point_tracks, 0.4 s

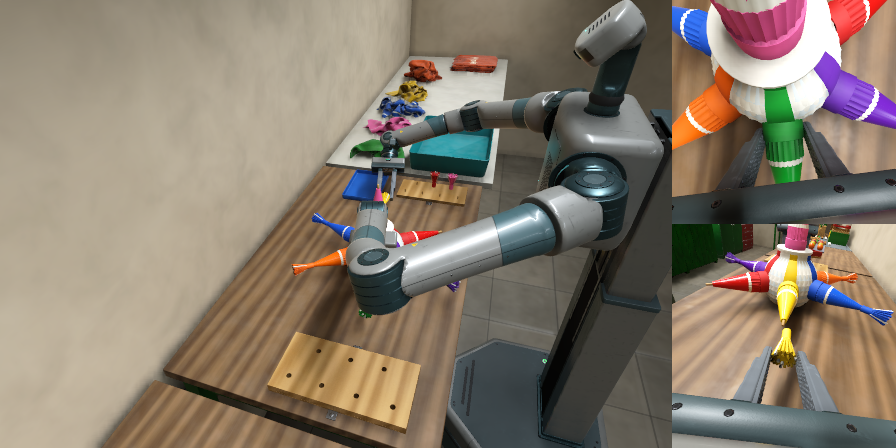R 188 -105 1585, -13 90 -42, -98 -6 18, 37. L 116 138 1264, 9 63 77, 99 4 -15, 56. Base. Camera 930, -5 -81 -59
0: (386.7, 169.1, 1.635)
1: (391.7, 196.0, 1.580)
2: (376.8, 195.3, 1.590)
10: (372.4, 245.3, 1.172)
11: (385.6, 269.1, 1.259)
12: (360.7, 267.6, 1.270)
base: (0.000, 0.000, 0.000)

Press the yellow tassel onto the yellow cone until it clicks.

0: (386.6, 169.8, 1.632)
1: (391.2, 196.7, 1.577)
2: (377.0, 196.0, 1.587)
10: (372.4, 245.3, 1.171)
11: (384.5, 269.0, 1.259)
12: (361.7, 267.8, 1.269)
